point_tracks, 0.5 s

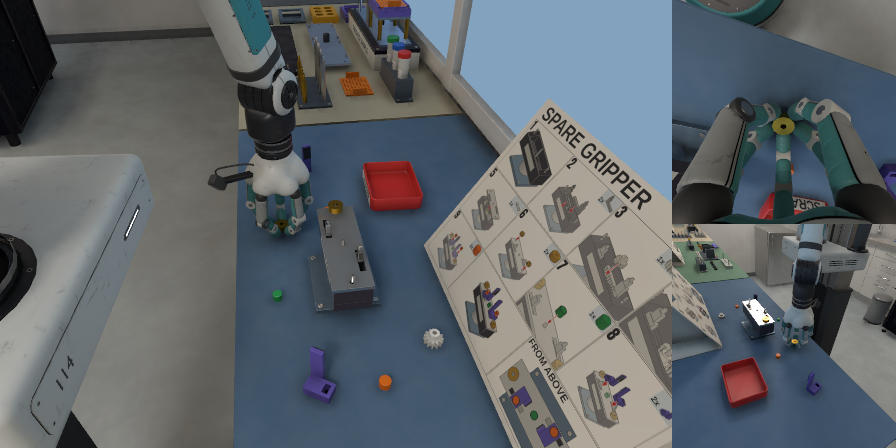R -97 -2 834, 1 77 64, 48 -57 67, 22, tips 0 -20 147, 19 -6 147, 11 15 146, -11 14 146, -19 -6 147. Camera 548, 0 -77 -64
0: (275.0, 165.3, 0.757)
1: (274.4, 228.6, 0.820)
2: (287.4, 215.4, 0.848)
3: (0.000, -0.020, 0.147)
4: (0.019, -0.006, 0.147)
5: (0.011, 0.015, 0.146)
6: (-0.011, 0.014, 0.146)
7: (-0.019, -0.006, 0.147)

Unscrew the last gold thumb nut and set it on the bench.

0: (274.8, 163.0, 0.755)
1: (271.7, 229.1, 0.812)
2: (289.5, 211.2, 0.851)
3: (0.000, -0.027, 0.147)
4: (0.025, -0.008, 0.147)
5: (0.015, 0.021, 0.146)
6: (-0.016, 0.022, 0.147)
7: (-0.025, -0.008, 0.146)
